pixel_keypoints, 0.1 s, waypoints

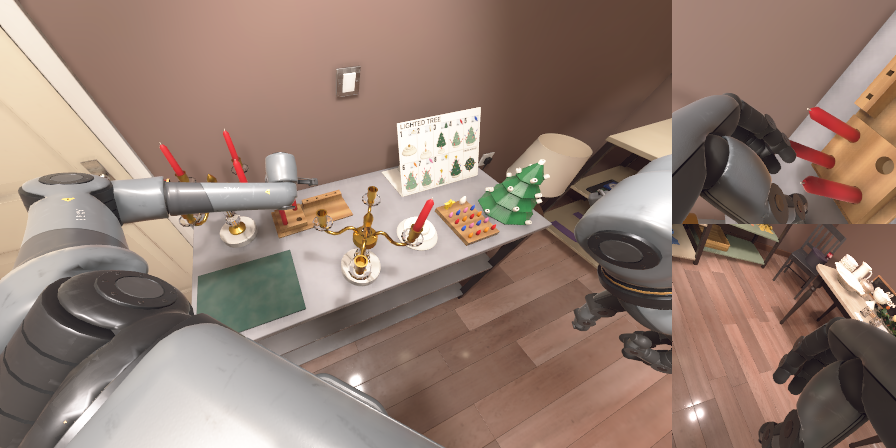R 389 157 320, 5 66 75, 85 37 -38, 37, tips 16 20 123, 26 73 124, 6 74 125, -13 41 66. L -190 -85 757, -22 66 72, 27 75 -61, 30, tips 17 -24 123, 26 -70 125, 6 -70 124, -13 -40 66. Base. Head 24 50. Camera 685, 0 -64 -77

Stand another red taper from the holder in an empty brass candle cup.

R864614493745647498798680498t500499500i500500500m500500500r500500499 L446424524445473525443461517t500496500i500503500m500502500r500500499 B500500500 E499500
